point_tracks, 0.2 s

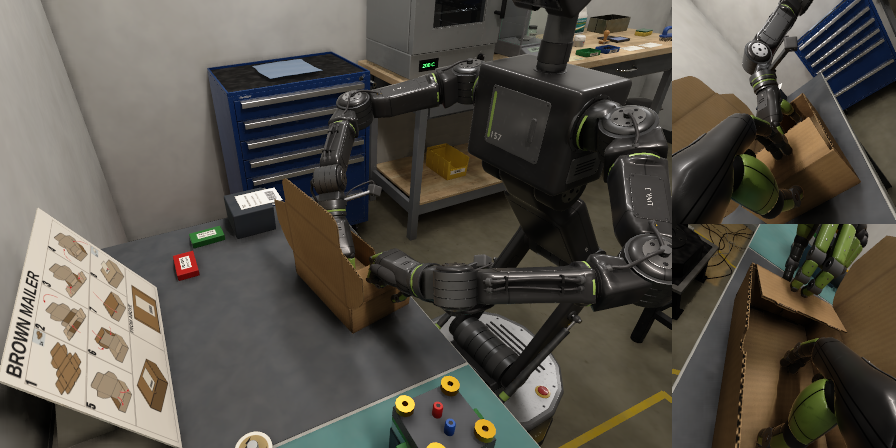R 20 118 1024, 3 84 55, 13 54 -83, 78, tips 15 -1 124, 23 93 126, 6 91 125, -10 40 65, -22 40 58. L 103 125 891, -21 57 79, 51 75 -41, 39, tips 15 -19 124, 23 -71 125, 6 -74 125, -10 -40 66, -21 -39 59. Base. Camera 687, -3 -83 -56
0: (342.7, 231.2, 0.958)
1: (340.6, 261.0, 1.064)
2: (346.9, 287.9, 0.983)
3: (0.015, -0.001, 0.124)
4: (0.023, 0.093, 0.126)
5: (0.006, 0.091, 0.125)
6: (-0.010, 0.040, 0.065)
7: (-0.022, 0.040, 0.058)
10: (406.2, 254.4, 0.795)
11: (394.4, 296.9, 0.879)
12: (378.1, 273.3, 0.903)
13: (0.015, -0.019, 0.124)
14: (0.023, -0.071, 0.125)
15: (0.006, -0.074, 0.125)
16: (-0.010, -0.040, 0.066)
17: (-0.021, -0.039, 0.059)
base: (0.000, 0.000, 0.000)

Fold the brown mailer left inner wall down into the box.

0: (342.6, 235.5, 0.968)
1: (340.9, 264.4, 1.074)
2: (347.2, 291.1, 0.994)
3: (0.015, 0.001, 0.124)
5: (0.006, 0.093, 0.126)
10: (398.3, 254.9, 0.816)
11: (390.7, 299.5, 0.894)
12: (373.7, 276.5, 0.922)
14: (0.023, -0.075, 0.126)
15: (0.006, -0.076, 0.126)
